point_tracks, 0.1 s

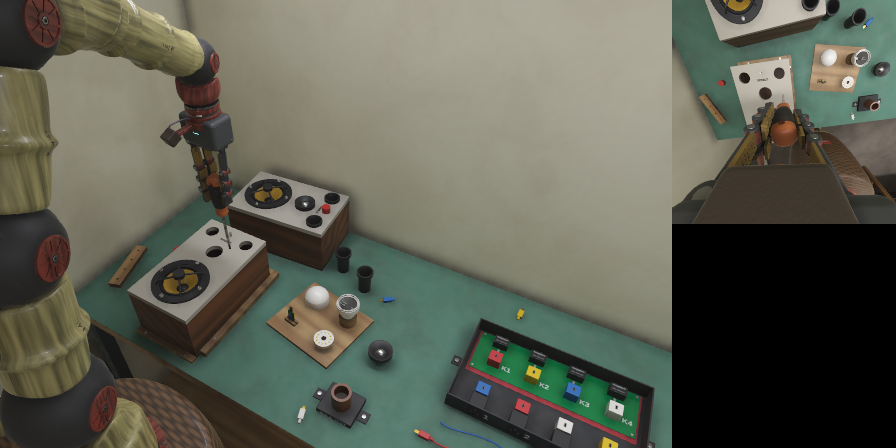R -242 -65 1043, 1 78 63, 82 36 -45, 31. Base. Camera 954, 0 -76 -65
0: (208.2, 140.7, 0.967)
1: (209.3, 187.6, 1.054)
2: (226.8, 195.6, 1.032)
base: (0.000, 0.000, 0.000)

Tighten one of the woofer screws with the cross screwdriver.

0: (198.0, 147.1, 0.949)
1: (204.5, 198.1, 1.026)
2: (214.4, 198.5, 1.024)
